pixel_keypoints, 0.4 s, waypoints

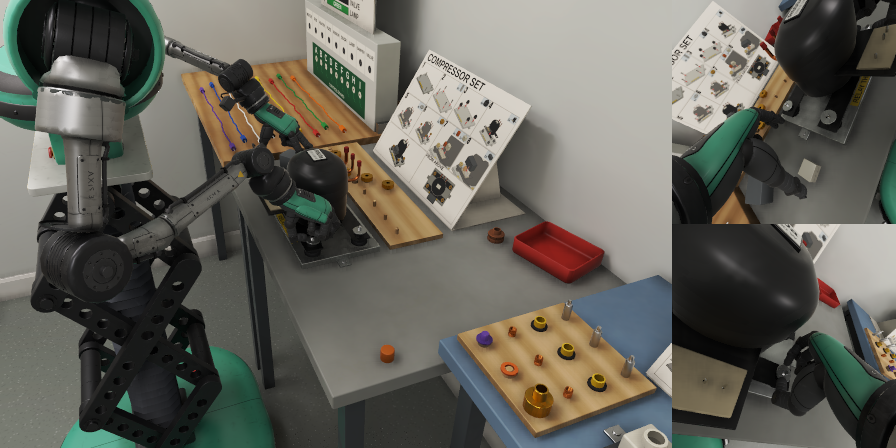R -45 36 1128, 1 84 55, 98 -11 15, 11, tips 17 28 107, 17 64 108, 6 45 64, -10 42 57, -22 41 52. L -126 -149 1345, 1 84 55, -97 -13 21, 96, tips 15 12 123, 24 -106 124, 6 -106 126, -10 -40 66, -21 -39 59. Base. Camera 1485, -1 -84 -55

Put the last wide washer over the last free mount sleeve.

R475448501467528500486524501t500495500i500506500m500500502r500499501l500500501 L441330511422397510467404510t500500500i500500500m500500500r500500500l500500500 B500500500
